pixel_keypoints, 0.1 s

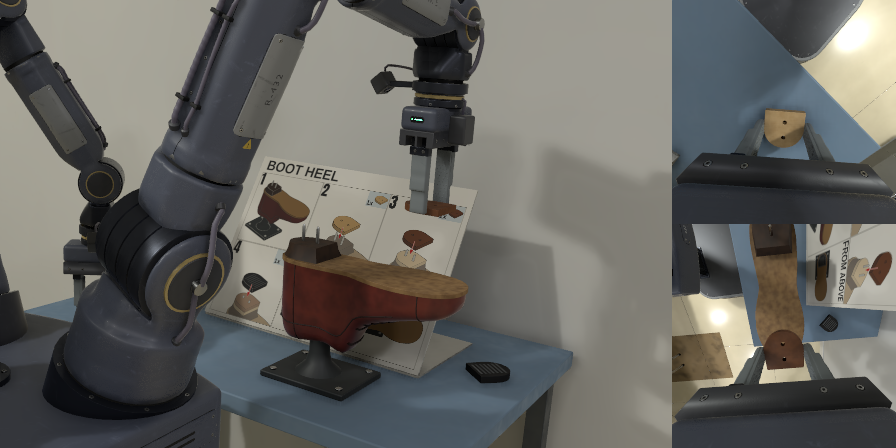R 122 -30 1064, -6 97 21, 54 -15 83, 55. L -385 149 1352, -6 98 21, -99 -4 -9, 55. Base. Camera 470, 6 -98 -21

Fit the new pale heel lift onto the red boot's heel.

R601324500582468506603459495 L268523499248628499285630499 B500500500
